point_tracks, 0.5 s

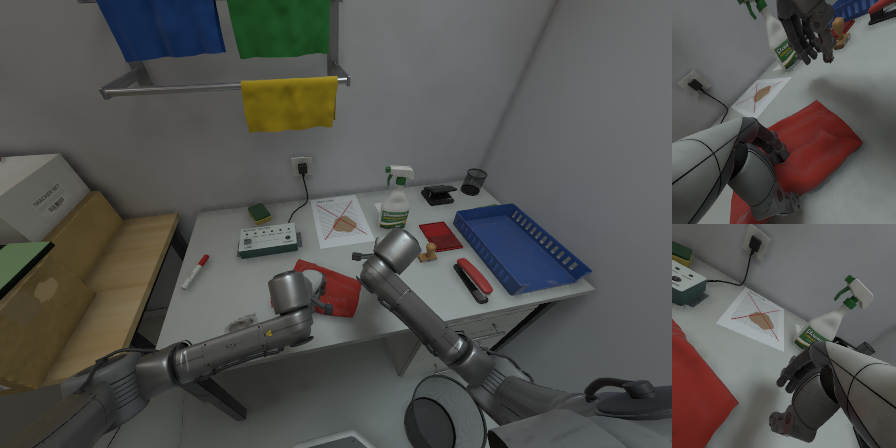R 130 128 738, 0 73 68, 14 -68 72, 35, tips 14 25 134, 25 76 136, 6 76 135, -11 77 131. L -58 227 727, -1 75 66, -25 64 -73, 44, tips 14 -20 134, 25 -80 136, 7 -80 136, -11 -79 132. Base. Head -11 43. Camera 1412, 0 -73 -68
0: (383.7, 238.3, 0.656)
1: (378.0, 273.3, 0.718)
2: (378.3, 258.5, 0.758)
3: (0.014, 0.025, 0.134)
4: (0.025, 0.076, 0.136)
5: (0.006, 0.076, 0.135)
6: (-0.011, 0.077, 0.131)
10: (313.4, 275.1, 0.647)
11: (311.8, 309.3, 0.704)
12: (318.5, 290.6, 0.750)
13: (0.014, -0.020, 0.134)
14: (0.025, -0.080, 0.136)
15: (0.007, -0.080, 0.136)
16: (-0.011, -0.079, 0.132)
base: (0.000, 0.000, 0.000)
head: (-0.200, 0.749)

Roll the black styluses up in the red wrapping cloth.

0: (383.6, 238.3, 0.656)
1: (378.0, 273.3, 0.718)
2: (378.3, 258.5, 0.758)
3: (0.014, 0.026, 0.134)
4: (0.025, 0.076, 0.135)
5: (0.006, 0.077, 0.135)
10: (313.8, 274.6, 0.651)
11: (313.0, 306.3, 0.713)
12: (318.0, 292.3, 0.748)
13: (0.015, -0.029, 0.133)
14: (0.025, -0.075, 0.134)
15: (0.007, -0.078, 0.135)
16: (-0.011, -0.077, 0.131)
